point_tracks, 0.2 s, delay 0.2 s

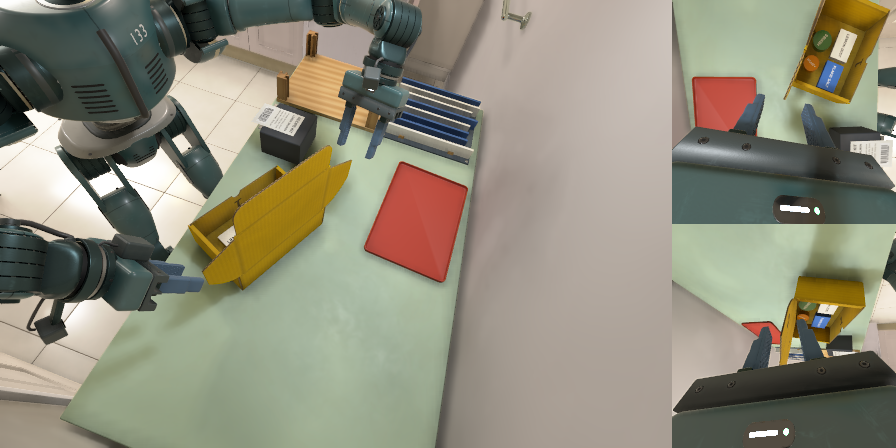R -224 79 499, 42 20 89, -82 -35 46, 36. L 39 -151 648, -28 80 53, -83 -47 28, 53. Base. Camera 1554, 12 -51 -85
0: (98.6, 270.8, 0.392)
1: (195.0, 285.0, 0.486)
2: (171.6, 268.7, 0.512)
10: (377.2, 79.9, 0.585)
11: (339.7, 136.6, 0.658)
12: (372.0, 152.2, 0.638)
base: (0.000, 0.000, 0.000)

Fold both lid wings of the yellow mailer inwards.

0: (128.3, 271.5, 0.424)
1: (212.5, 284.2, 0.519)
2: (190.5, 269.5, 0.544)
10: (369.3, 100.3, 0.604)
11: (337.7, 155.1, 0.675)
12: (360.4, 166.6, 0.660)
